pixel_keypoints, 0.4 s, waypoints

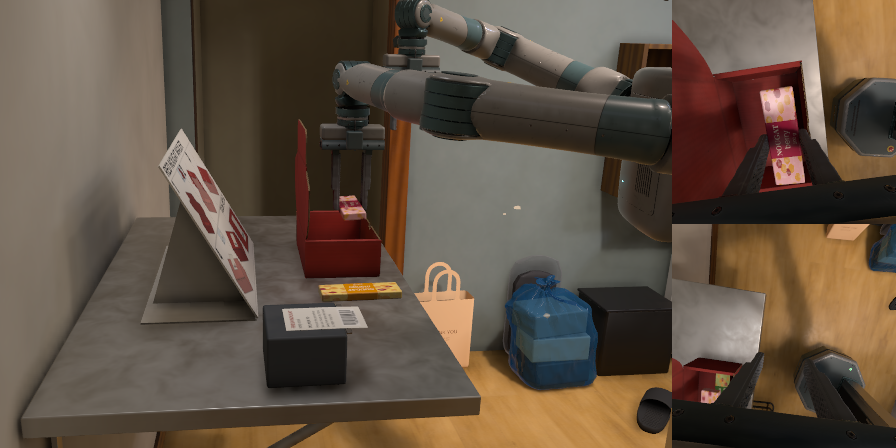R 175 -241 1638, -2 96 27, 99 -2 14, 62. L 29 -43 1427, -3 96 27, 99 -1 13, 47. Base. Camera 468, 2 -96 -27

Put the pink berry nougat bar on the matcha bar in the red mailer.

R573276500554351500587351500 L509432512521514511493514512 B500500500
